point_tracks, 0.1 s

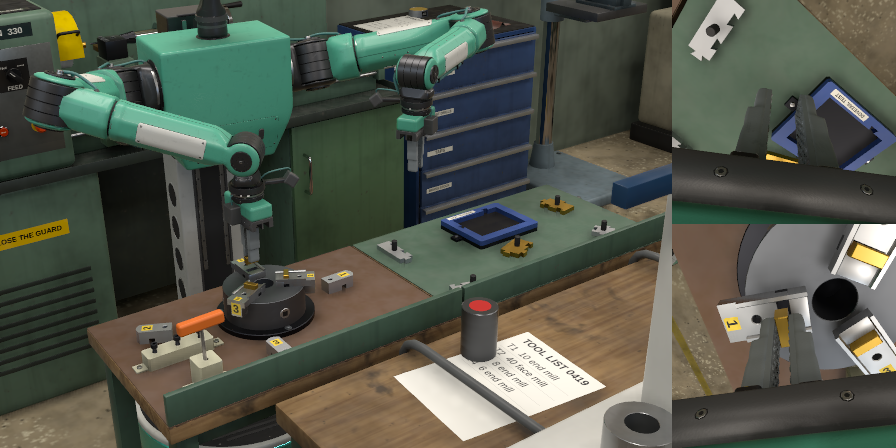R -167 58 1856, 2 91 42, 55 34 -76, 9. L 176 -133 2092, 2 91 42, 45 -38 81, 20. Camera 937, -3 -91 -42
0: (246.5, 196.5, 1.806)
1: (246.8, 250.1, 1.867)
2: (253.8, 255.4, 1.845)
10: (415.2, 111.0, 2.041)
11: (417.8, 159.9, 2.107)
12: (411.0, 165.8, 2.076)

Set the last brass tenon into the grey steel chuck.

0: (246.7, 200.8, 1.808)
1: (248.0, 254.9, 1.866)
2: (252.9, 258.7, 1.851)
10: (415.5, 111.1, 2.041)
11: (418.0, 160.0, 2.107)
12: (411.1, 165.9, 2.075)
